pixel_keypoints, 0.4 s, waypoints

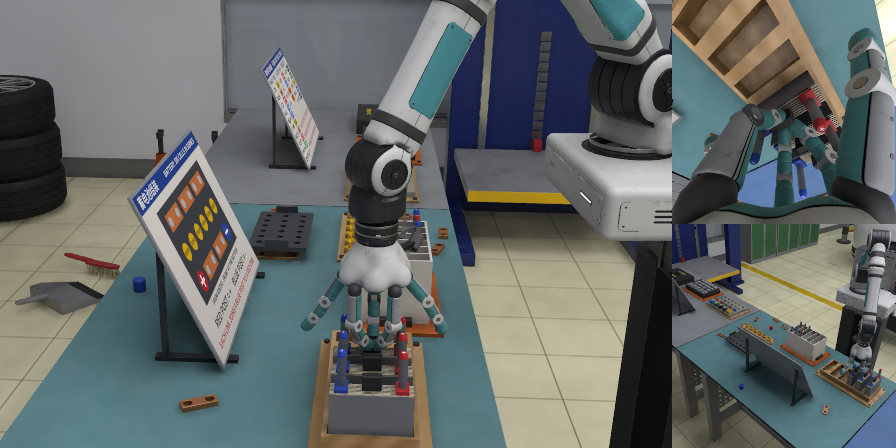R 53 161 1205, -1 94 34, -5 34 -94, 9, tips 0 -11 146, 98 -32 140, 7 11 146, -7 11 145, -96 -32 142. Base. Camera 684, 1 -94 -34

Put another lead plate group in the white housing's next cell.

R540503492538617489538627495t500523483i492502504m488481486r510481486l496499497 B500500500
